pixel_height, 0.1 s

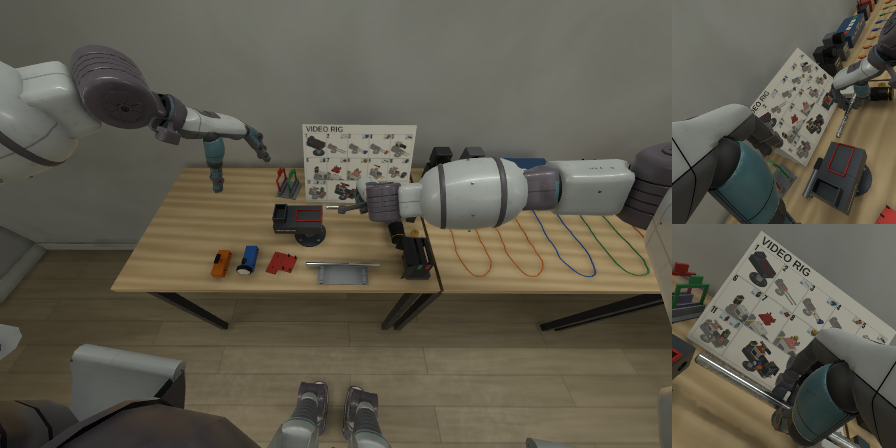R 92 591 501, 0 98 18, -1 -18 98, 8, tips 22 45 152, 34 74 154, 9 74 154. L -233 371 435, 1 100 2, -61 2 -79, 119, tips 21 14 152, 30 -130 154, 6 -130 154. Base. Head 8 54. Camera 718, 0 81 59, 100 0 0

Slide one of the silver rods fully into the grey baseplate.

R361210104501500500492t503528488i497484494m499485493 L241168348 B500500500
